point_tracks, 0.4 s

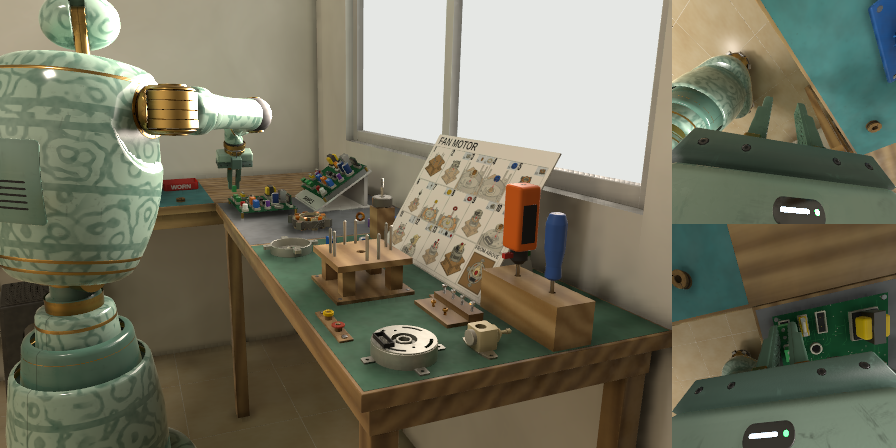R -337 -129 1879, -11 85 51, 94 -8 33, 13. L -688 -125 1755, 1 97 24, 51 -21 84, 32. Base. Camera 389, -1 -97 -24
0: (233.4, 150.4, 1.817)
1: (227.8, 184.1, 1.873)
2: (237.7, 183.5, 1.884)
10: (107.2, 143.2, 1.727)
11: (118.1, 181.1, 1.777)
12: (104.1, 183.7, 1.734)
base: (0.000, 0.000, 0.000)

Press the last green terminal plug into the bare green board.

0: (233.4, 151.3, 1.818)
1: (229.7, 184.7, 1.877)
2: (235.7, 184.4, 1.884)
10: (107.2, 143.2, 1.727)
11: (118.1, 181.1, 1.777)
12: (104.1, 183.6, 1.734)
